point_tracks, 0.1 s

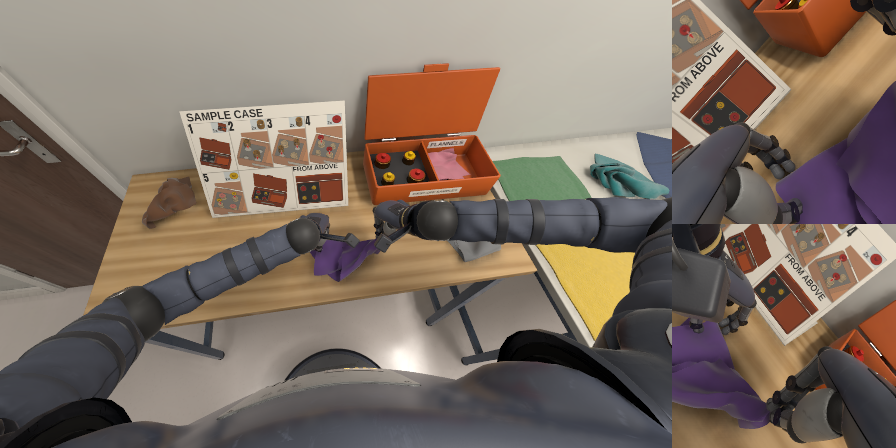R 118 25 676, 0 53 85, -48 -75 46, 0, tips 15 39 125, 25 46 124, 6 46 126, -10 43 56, -22 42 50. L -41 49 747, -1 56 83, -13 82 -56, 27, tips 14 -24 124, 24 -66 125, 6 -67 125, -10 -40 66, -21 -40 59. Base. Head -8 58. Camera 1526, 0 -53 -85
0: (388.9, 205.5, 0.574)
1: (383.0, 235.6, 0.672)
2: (378.7, 229.7, 0.681)
3: (0.015, 0.039, 0.125)
4: (0.025, 0.046, 0.124)
5: (0.006, 0.046, 0.126)
6: (-0.010, 0.043, 0.056)
7: (-0.022, 0.042, 0.050)
10: (318.5, 215.7, 0.648)
11: (319.1, 247.5, 0.734)
12: (321.8, 233.3, 0.760)
13: (0.014, -0.024, 0.124)
14: (0.024, -0.066, 0.125)
15: (0.006, -0.067, 0.125)
16: (-0.010, -0.040, 0.066)
17: (-0.021, -0.040, 0.059)
base: (0.000, 0.000, 0.000)
head: (-0.139, 1.013)

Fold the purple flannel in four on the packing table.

0: (388.9, 205.2, 0.575)
1: (383.0, 235.4, 0.672)
2: (378.7, 229.5, 0.682)
3: (0.017, 0.062, 0.115)
4: (0.020, 0.037, 0.121)
5: (0.005, 0.036, 0.119)
7: (-0.021, 0.041, 0.051)
10: (318.2, 215.9, 0.651)
11: (319.4, 245.2, 0.741)
12: (321.0, 236.5, 0.758)
13: (0.015, -0.028, 0.124)
14: (0.024, -0.061, 0.125)
15: (0.006, -0.063, 0.125)
